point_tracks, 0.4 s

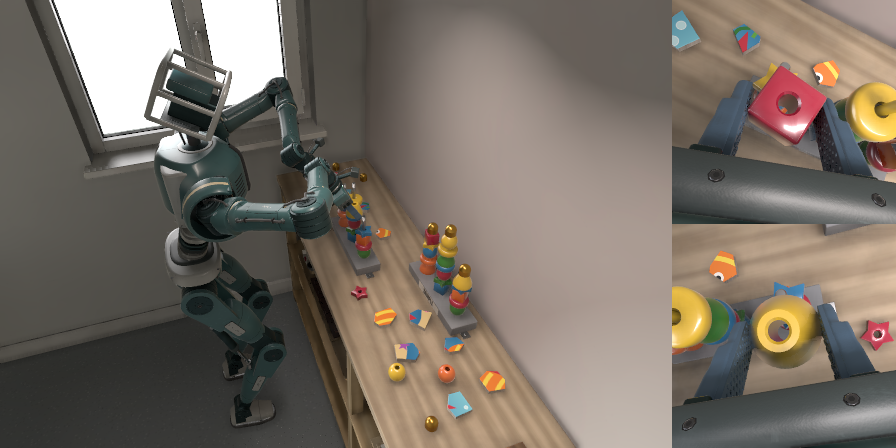R 58 -45 1516, 54 54 65, 30 59 -75, 51. L -10 -153 1649, 61 31 73, 53 52 -67, 48. Base. Camera 1166, -3 -78 -63
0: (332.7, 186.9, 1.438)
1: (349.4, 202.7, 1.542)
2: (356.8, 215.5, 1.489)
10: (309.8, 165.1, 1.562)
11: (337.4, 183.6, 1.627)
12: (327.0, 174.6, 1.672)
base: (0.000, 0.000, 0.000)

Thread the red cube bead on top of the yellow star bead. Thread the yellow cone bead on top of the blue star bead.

0: (342.9, 187.6, 1.452)
1: (359.3, 204.0, 1.552)
2: (365.9, 215.0, 1.506)
10: (322.3, 162.5, 1.587)
11: (348.3, 180.2, 1.654)
12: (339.2, 172.6, 1.694)
